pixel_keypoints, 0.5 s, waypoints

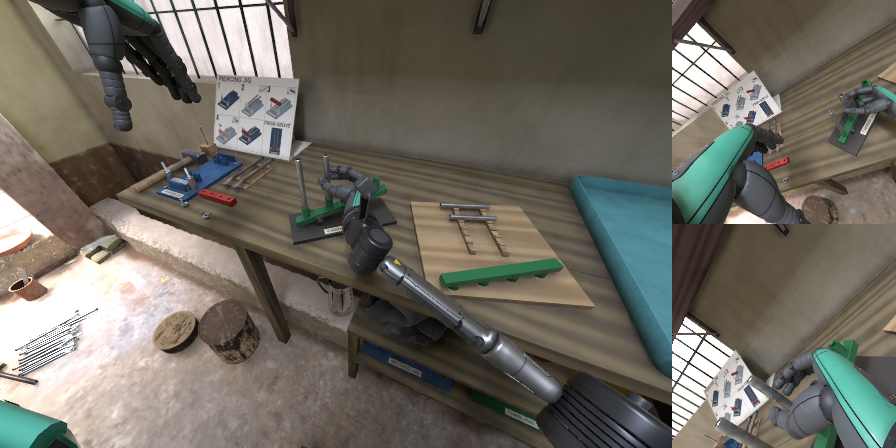R -15 -104 522, -72 -43 55, 69 -50 52, 21, tips 15 29 125, 24 65 126, 6 65 125, -10 41 64, -22 39 58. L -227 -154 304, 4 75 66, -20 65 -73, 96, tips 15 12 123, 21 -106 124, 4 -106 125, -13 -107 122, -28 -104 102. Base. Camera 1259, -4 -75 -66

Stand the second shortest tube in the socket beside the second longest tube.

R545458459491436463507423471t500498500i500502500m500502500r500500501l501500501 L259130500 B500500500
